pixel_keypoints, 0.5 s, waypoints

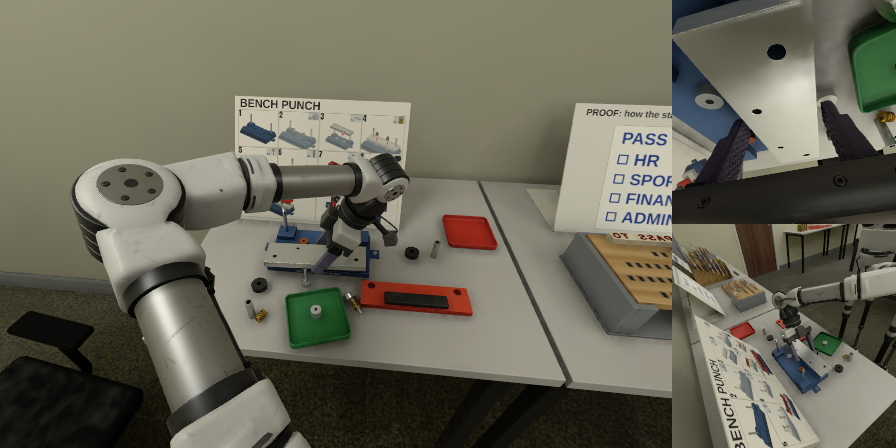R -33 64 658, -52 63 58, -7 65 -76, 70. Base. Head 5 40. Camera 515, 0 -77 -64

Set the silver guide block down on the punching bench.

R514490505486529490482561518 B500500500 E500500
